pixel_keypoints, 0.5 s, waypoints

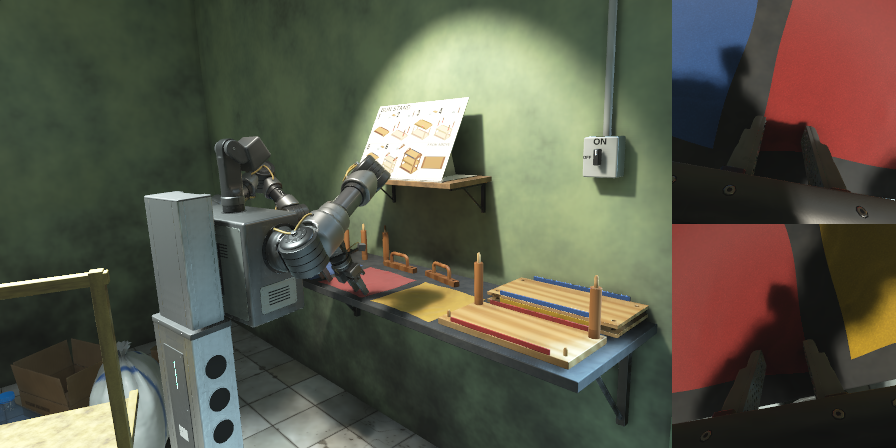R 85 226 1666, 48 75 47, 59 12 -80, 40. L -39 201 1834, 48 75 47, 59 12 -80, 38. Base. Camera 1368, -6 -98 -19

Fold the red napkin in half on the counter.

R507563501519597499528602503 L473546501493583501485578501 B500500500
